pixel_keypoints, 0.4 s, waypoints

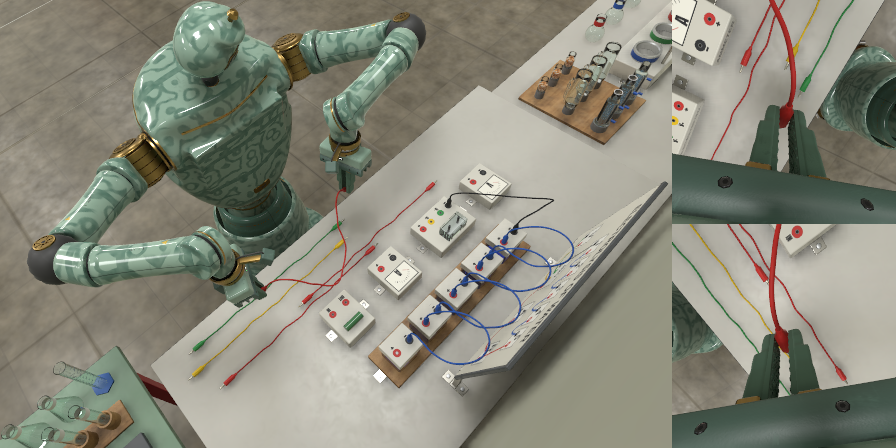R -164 142 945, 31 44 84, 36 77 -53, 10. L 25 -92 1069, 4 65 76, -84 -39 38, 10. Base. Camera 1854, -11 -51 -85

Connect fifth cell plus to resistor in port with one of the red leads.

R415595488460607466461621472 L504411495494481460502485464 B500500500
